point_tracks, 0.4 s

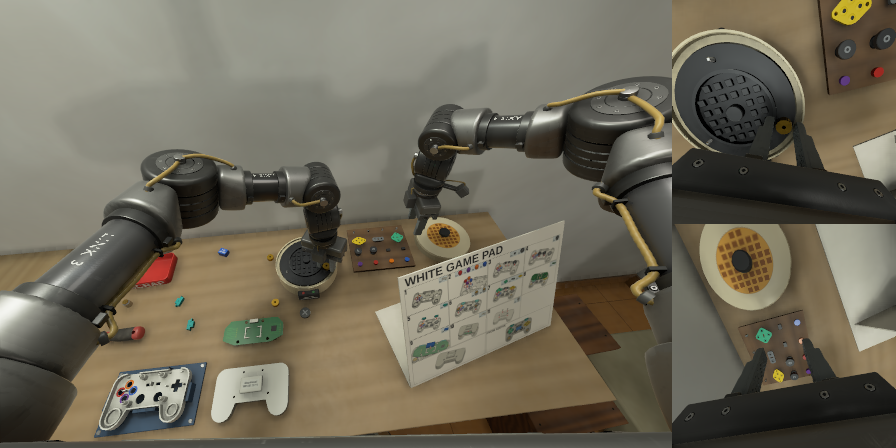R 224 -3 718, 2 65 76, 7 75 -65, 50. L -28 117 725, 2 66 75, 93 26 -26, 28. Base. Camera 700, -2 -65 -76
0: (424.5, 190.1, 0.627)
1: (410.8, 213.0, 0.741)
2: (417.5, 231.6, 0.695)
10: (322.8, 238.2, 0.634)
11: (333.1, 266.3, 0.719)
12: (317.6, 261.2, 0.731)
base: (0.000, 0.000, 0.000)

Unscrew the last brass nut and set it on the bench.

0: (424.5, 190.2, 0.627)
1: (410.9, 213.0, 0.741)
2: (417.6, 231.7, 0.695)
10: (323.2, 237.7, 0.636)
11: (327.1, 270.6, 0.710)
12: (323.7, 256.7, 0.741)
